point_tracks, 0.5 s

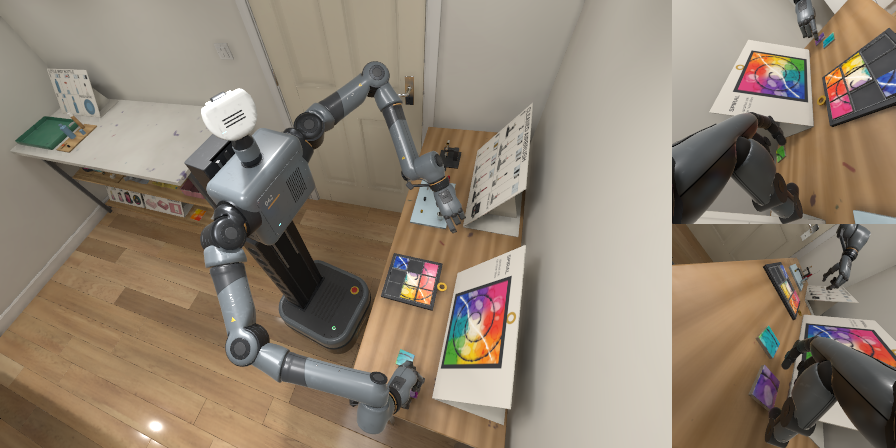R 226 481 964, 56 57 60, 40 -82 40, 37, tips 17 10 114, 27 83 115, 6 44 75, -13 40 66. L 404 -11 1133, 51 50 70, -17 -74 65, 36, tips 17 -10 114, 27 -82 115, 6 -44 75, -13 -41 66. Base. Camera 1120, -19 -56 -81
0: (393.3, 374.5, 0.891)
1: (408.9, 396.2, 0.952)
2: (414.7, 376.3, 0.975)
3: (0.017, 0.010, 0.114)
4: (0.027, 0.083, 0.115)
5: (0.006, 0.044, 0.075)
6: (-0.013, 0.040, 0.066)
10: (442.0, 200.8, 1.049)
11: (448.4, 213.8, 1.152)
12: (454.9, 225.8, 1.115)
13: (0.017, -0.010, 0.114)
14: (0.027, -0.082, 0.115)
15: (0.006, -0.044, 0.075)
16: (-0.013, -0.041, 0.066)
base: (0.000, 0.000, 0.000)

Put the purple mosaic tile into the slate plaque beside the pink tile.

0: (393.6, 374.1, 0.897)
1: (408.6, 396.3, 0.957)
2: (415.0, 376.6, 0.980)
5: (0.006, 0.044, 0.074)
10: (442.0, 200.7, 1.049)
11: (448.3, 213.8, 1.151)
12: (454.8, 225.7, 1.115)
13: (0.017, -0.011, 0.113)
14: (0.027, -0.082, 0.114)
15: (0.006, -0.044, 0.074)
